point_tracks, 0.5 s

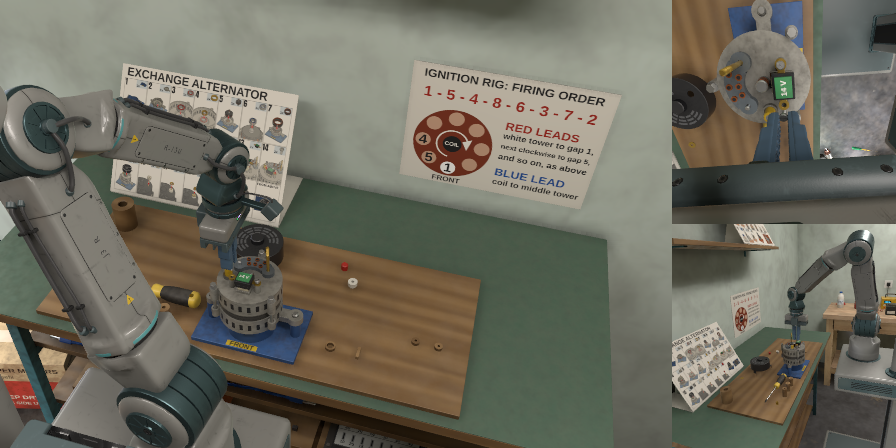R -188 62 1230, -5 74 67, -25 64 -73, 8. Base. Camera 1087, 4 -74 -67
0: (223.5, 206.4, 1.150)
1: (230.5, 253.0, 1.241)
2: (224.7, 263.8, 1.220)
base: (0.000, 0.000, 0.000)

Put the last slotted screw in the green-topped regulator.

0: (223.3, 209.4, 1.156)
1: (229.4, 257.3, 1.243)
2: (225.2, 264.9, 1.228)
